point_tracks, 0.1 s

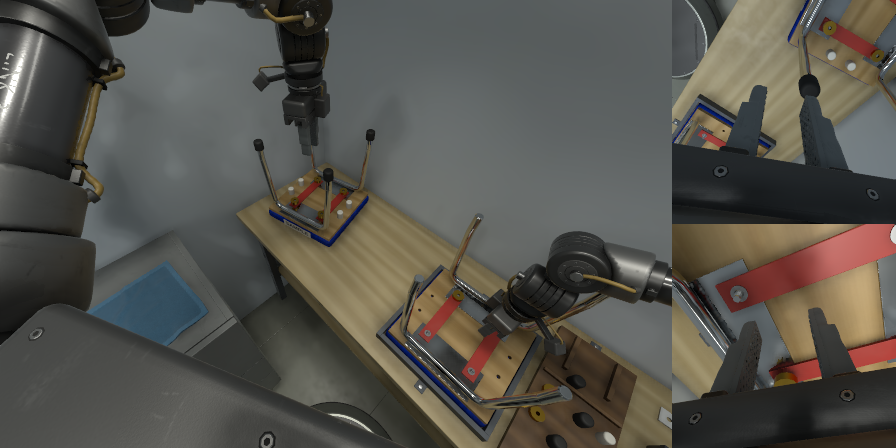R 374 244 646, 0 60 80, -82 46 -35, 40. L -58 -178 601, 1 65 76, 34 -72 61, 29. Base. Camera 753, 0 -65 -76
0: (516.7, 306.5, 0.551)
1: (497.4, 316.8, 0.657)
2: (481.9, 331.6, 0.636)
10: (304.1, 88.7, 0.509)
11: (313.5, 138.0, 0.616)
12: (304.7, 149.8, 0.586)
base: (0.000, 0.000, 0.000)

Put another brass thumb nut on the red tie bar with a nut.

0: (540.1, 331.1, 0.530)
1: (513.0, 336.3, 0.639)
2: (505.4, 358.2, 0.609)
10: (304.0, 88.8, 0.510)
11: (313.4, 138.1, 0.616)
12: (304.7, 149.9, 0.586)
